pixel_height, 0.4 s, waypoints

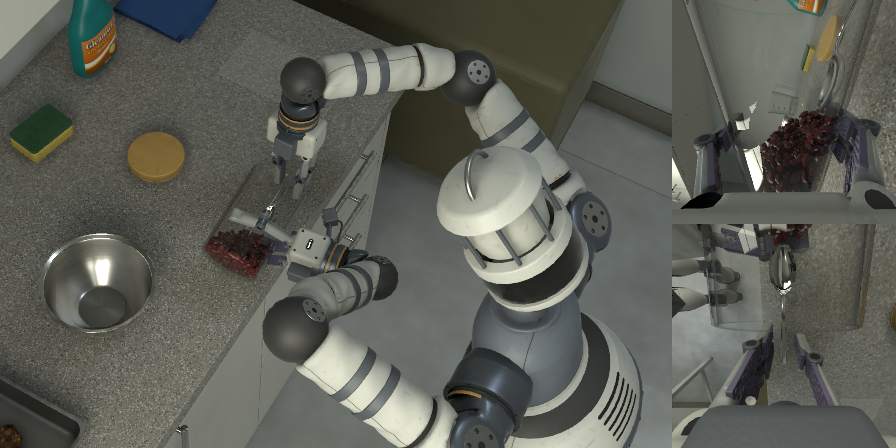R 46 1490 1110, -3 100 -5, -88 0 47, 28. L -32 1480 996, -93 2 36, 9 98 18, 97. Camera 1588, 7 82 56, 100 -8 0

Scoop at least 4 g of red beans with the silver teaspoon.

R293175093465500519500 L239228109500500500489
